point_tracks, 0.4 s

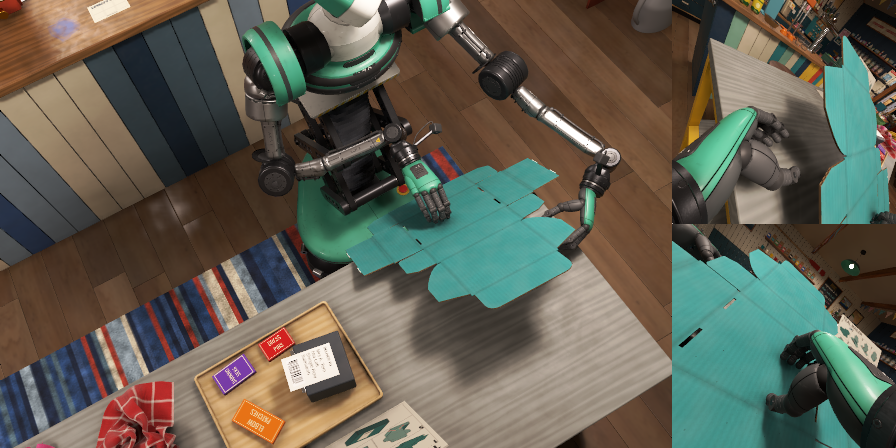R 261 -36 1690, 34 81 49, 31 39 -87, 55, tips 16 11 124, 21 81 125, 4 81 125, -12 82 122, -28 84 109. L 512 17 1595, -88 42 23, -32 -88 36, 46, tips 15 -16 125, 21 -77 126, 4 -78 125, -12 -78 122, -27 -80 109. Base. Camera 2395, -9 -44 -89
0: (424.8, 169.0, 1.632)
1: (431.4, 203.4, 1.723)
2: (444.3, 214.5, 1.658)
3: (0.016, 0.011, 0.124)
4: (0.021, 0.081, 0.125)
5: (0.004, 0.081, 0.125)
6: (-0.012, 0.082, 0.122)
7: (-0.028, 0.084, 0.109)
10: (597.0, 209.0, 1.567)
11: (542.5, 217.9, 1.607)
12: (554.5, 242.3, 1.583)
13: (0.015, -0.016, 0.125)
14: (0.021, -0.077, 0.126)
15: (0.004, -0.078, 0.125)
16: (-0.012, -0.078, 0.122)
17: (-0.027, -0.080, 0.109)
base: (0.000, 0.000, 0.000)

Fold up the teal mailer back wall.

0: (425.7, 171.7, 1.635)
1: (432.1, 206.1, 1.725)
2: (444.8, 217.0, 1.662)
3: (0.019, 0.014, 0.125)
4: (0.022, 0.082, 0.126)
5: (0.004, 0.083, 0.126)
7: (-0.028, 0.083, 0.109)
10: (570.6, 221.0, 1.560)
11: (515.9, 226.3, 1.592)
12: (526.4, 251.3, 1.568)
14: (0.021, -0.078, 0.126)
